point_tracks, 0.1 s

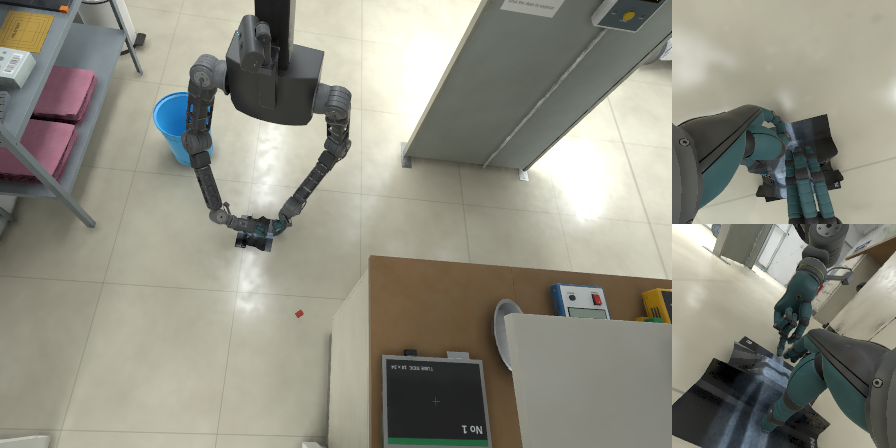R -408 39 2004, 16 43 89, 98 4 -19, 95, tips 15 -8 124, 21 100 126, 4 102 126, -13 103 121. L -338 28 1983, -90 35 24, -34 -26 -90, 0, tips 33 -78 94, 28 -110 121, 6 -40 64, -10 -37 59. Base. Camera 1910, 15 -41 -90
0: (245.3, 220.2, 1.898)
1: (243.1, 230.2, 2.015)
2: (264.6, 231.2, 1.993)
3: (0.015, -0.008, 0.124)
4: (0.021, 0.100, 0.126)
5: (0.004, 0.102, 0.126)
6: (-0.013, 0.103, 0.121)
10: (288.2, 220.1, 1.954)
11: (266.1, 228.1, 1.974)
12: (268.0, 229.1, 1.992)
13: (0.033, -0.078, 0.094)
14: (0.028, -0.110, 0.121)
15: (0.006, -0.040, 0.064)
16: (-0.010, -0.037, 0.059)
base: (0.000, 0.000, 0.000)

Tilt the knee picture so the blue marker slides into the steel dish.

0: (248.0, 220.7, 1.901)
1: (243.3, 230.2, 2.016)
2: (265.3, 232.1, 2.003)
4: (0.021, 0.103, 0.125)
10: (288.1, 220.1, 1.955)
11: (266.0, 228.1, 1.974)
12: (268.0, 229.1, 1.993)
13: (0.032, -0.079, 0.095)
15: (0.005, -0.039, 0.064)
16: (-0.010, -0.038, 0.060)
